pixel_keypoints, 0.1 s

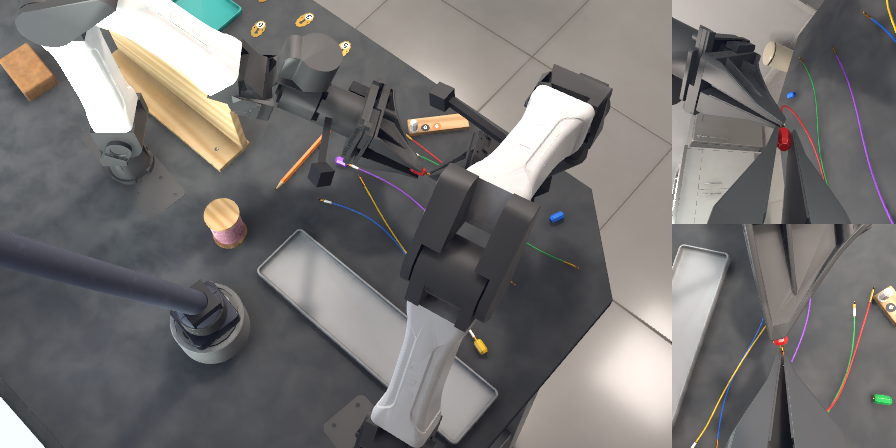R 132 -65 1091, -49 25 84, 30 -85 43, 2. L 100 -72 1096, 92 38 13, -33 53 78, 11. Camera 1073, -9 -45 -89

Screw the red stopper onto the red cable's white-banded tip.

R660378500599432501602415499 L491362500572420501578412500
